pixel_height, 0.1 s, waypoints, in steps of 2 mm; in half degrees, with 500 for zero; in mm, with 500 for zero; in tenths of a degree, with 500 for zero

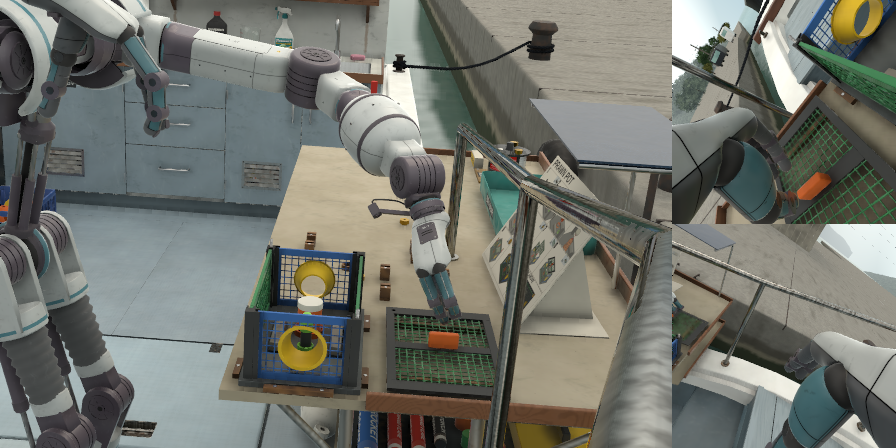R -264 242 1043, 0 100 0, 97 0 -25, 119, tips 21 -14 152, 30 130 154, 6 130 155. L 243 677 1490, 39 92 -2, 5 0 100, 28, tips 21 -34 153, 30 -83 155, 6 -82 155. Base. Camera 1659, 2 33 94, 100 -6 0

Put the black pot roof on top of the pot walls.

R101110708 L442315483499499500501t500500500i500500500 B500500500
